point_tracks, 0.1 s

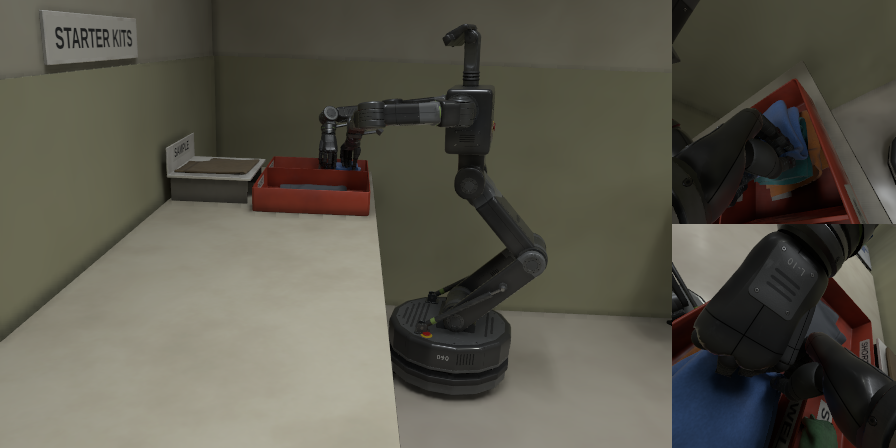R -18 -239 2572, -4 92 39, 6 39 -92, 2, tips 20 33 125, 25 51 126, 4 49 126, -13 47 122, -28 49 109. L 74 -239 2583, -4 96 29, 13 30 -95, 5, tips 14 -30 126, 21 -50 125, 4 -50 126, -12 -46 121, -28 -49 110. Base. Camera 602, 4 -96 -29
0: (331.8, 138.8, 2.525)
1: (330.7, 165.7, 2.582)
2: (330.9, 167.3, 2.562)
3: (0.020, 0.033, 0.125)
4: (0.025, 0.051, 0.126)
5: (0.004, 0.049, 0.126)
6: (-0.013, 0.047, 0.122)
7: (-0.028, 0.049, 0.109)
10: (353.8, 138.3, 2.548)
11: (352.9, 167.2, 2.572)
12: (352.0, 165.9, 2.595)
13: (0.014, -0.030, 0.126)
14: (0.021, -0.050, 0.125)
15: (0.004, -0.050, 0.126)
16: (-0.012, -0.046, 0.121)
17: (-0.028, -0.049, 0.110)
base: (0.000, 0.000, 0.000)

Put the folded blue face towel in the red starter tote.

0: (331.8, 138.7, 2.526)
1: (330.6, 165.7, 2.581)
2: (330.9, 167.2, 2.563)
3: (0.018, 0.060, 0.115)
4: (0.020, 0.037, 0.120)
5: (0.005, 0.042, 0.122)
6: (-0.013, 0.048, 0.122)
7: (-0.028, 0.050, 0.109)
10: (353.9, 138.7, 2.547)
11: (353.0, 167.4, 2.572)
12: (352.2, 166.4, 2.591)
13: (0.017, -0.056, 0.117)
14: (0.020, -0.039, 0.121)
15: (0.005, -0.045, 0.123)
16: (-0.012, -0.047, 0.121)
17: (-0.028, -0.051, 0.110)
